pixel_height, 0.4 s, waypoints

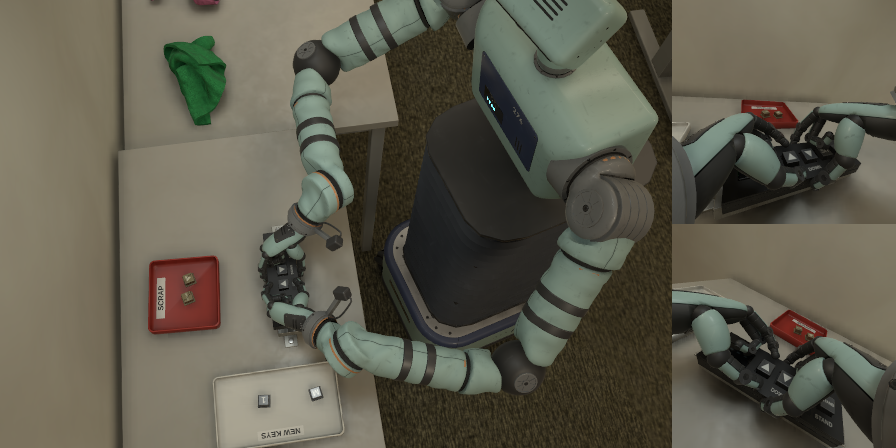R -101 1199 432, 6 92 -39, -99 0 -14, 33, tips 13 9 104, 13 71 105, 5 38 53. L -99 1189 406, -13 55 82, 99 1 14, 22, tips 16 -16 104, 15 -63 105, 5 -37 63. Camera 1239, 0 91 41, 100 0 0

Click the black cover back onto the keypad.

R282272040500500500485t502526495i502473496m500500501 L283286080497500498512t491509500i496494500m500500500
